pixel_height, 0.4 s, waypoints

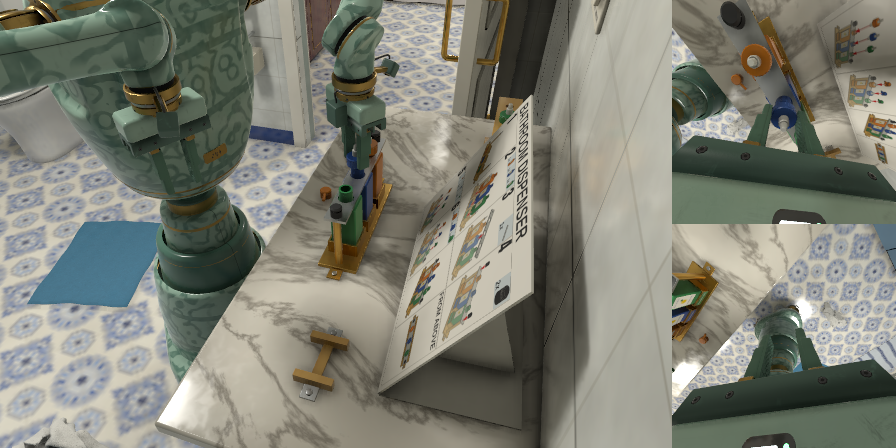R -246 417 583, 0 100 0, -78 0 -63, 33. L 15 479 720, 1 100 0, 51 0 -86, 32. Base. Camera 638, -3 66 75, 100 4 0

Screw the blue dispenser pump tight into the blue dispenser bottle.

R180178221 L357159149500500500468 B500500500
